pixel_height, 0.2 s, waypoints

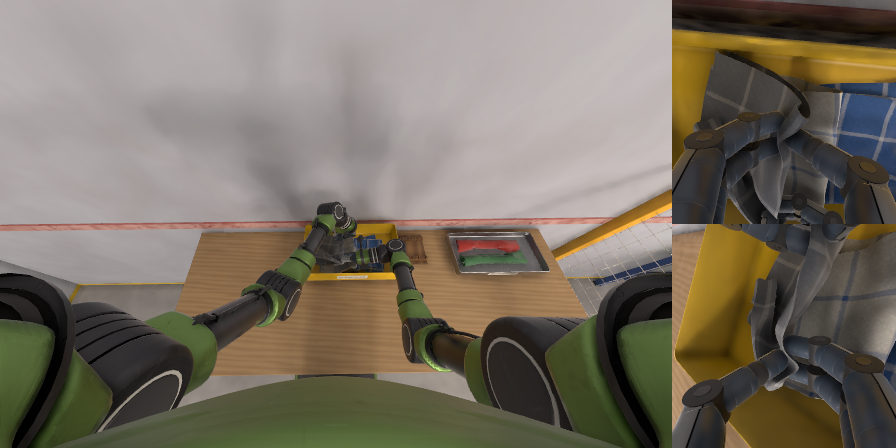R 30 898 382, -64 72 25, 74 52 41, 0, tips 0 -5 141, 12 8 145, -12 7 144. L 29 886 480, -10 99 10, 100 9 2, 0, tips 0 8 142, 12 -8 144, -12 -8 144. Base. Head 0 58. Camera 978, 0 85 53, 100 0 0

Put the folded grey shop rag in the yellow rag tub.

R346259063498501501500t500520487i500481490m500483491 L346238074501500501500t500478487i500518491m500517491 B500500500
